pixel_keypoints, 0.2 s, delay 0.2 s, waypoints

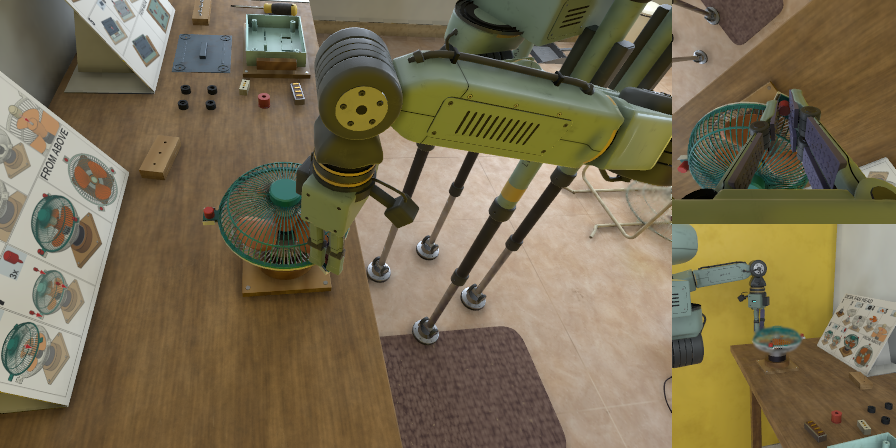R -7 37 529, -10 63 77, -45 67 -60, 11. Base. Camera 575, 10 -63 -77

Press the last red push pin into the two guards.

R501462528496543517488560529 B500500500
